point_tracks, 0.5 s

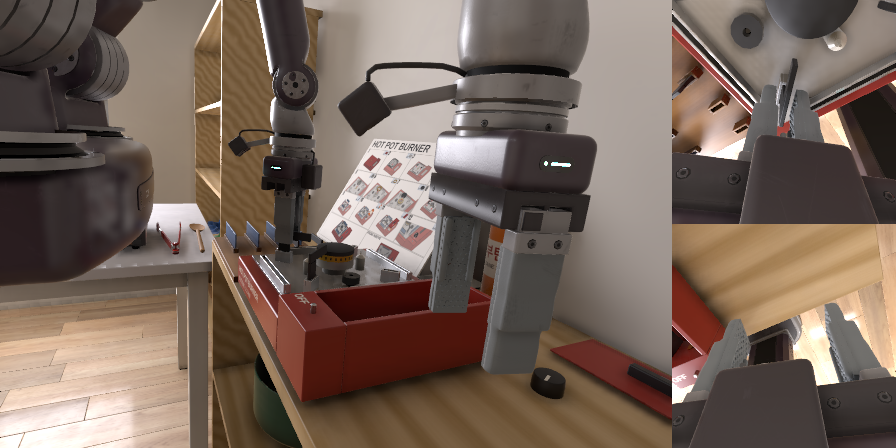R 94 64 262, -7 97 21, 16 22 -96, 69. L -77 16 624, -8 97 22, -35 18 -92, 15. Base. Camera 262, 7 -97 -22
0: (504.0, 136.5, 0.237)
1: (445.6, 292.5, 0.305)
2: (514.1, 354.9, 0.220)
10: (291.2, 157.3, 0.598)
11: (281.5, 235.2, 0.608)
12: (291.7, 230.8, 0.640)
base: (0.000, 0.000, 0.000)

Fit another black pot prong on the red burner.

0: (503.5, 136.2, 0.237)
1: (445.2, 292.3, 0.305)
2: (513.7, 354.6, 0.219)
10: (293.6, 134.1, 0.603)
11: (286.6, 212.0, 0.612)
12: (291.6, 208.2, 0.646)
